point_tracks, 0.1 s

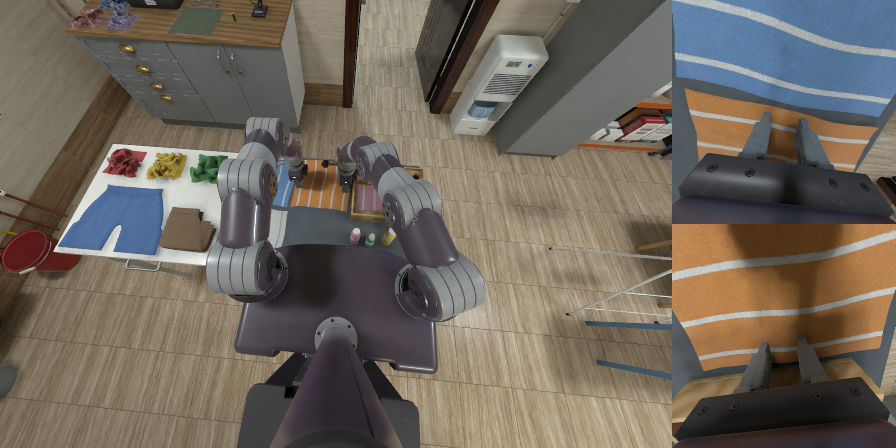R 43 -171 1007, 1 36 93, 8 -93 36, 36. L -163 -193 1015, -1 36 93, 9 -93 36, 36. Base. Camera 1711, 0 -36 -93
0: (345.4, 169.3, 0.895)
1: (344.1, 190.4, 0.997)
2: (344.9, 179.5, 1.017)
10: (294.7, 164.5, 0.903)
11: (299.9, 175.2, 1.025)
12: (298.0, 185.8, 1.005)
base: (0.000, 0.000, 0.000)

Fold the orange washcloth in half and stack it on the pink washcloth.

0: (345.4, 169.7, 0.898)
1: (344.1, 190.8, 0.999)
2: (345.0, 180.0, 1.020)
10: (294.6, 164.6, 0.904)
11: (299.8, 175.3, 1.026)
12: (298.0, 185.9, 1.006)
